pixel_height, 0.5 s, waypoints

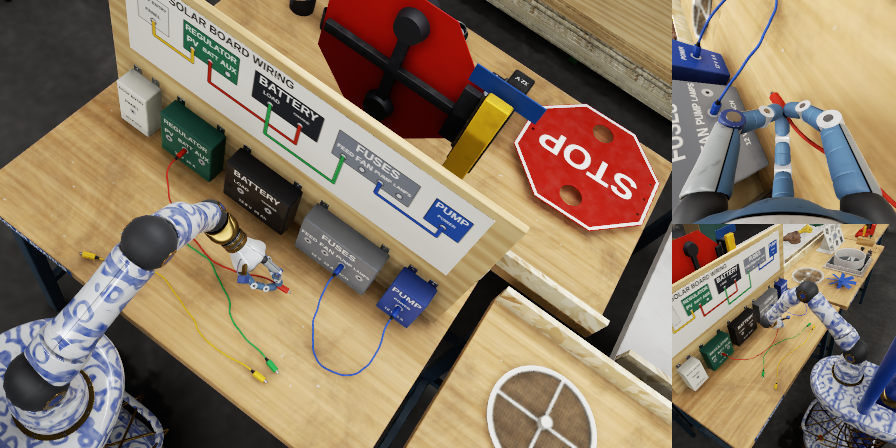R 157 1465 619, 68 66 -31, -60 75 27, 4, tips 0 -10 145, 9 3 146, -9 3 146. Base. Camera 1523, 18 86 47, 98 -21 0

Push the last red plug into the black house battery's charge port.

R266267077498457496496t500501500i493498497m506499497 B500500500
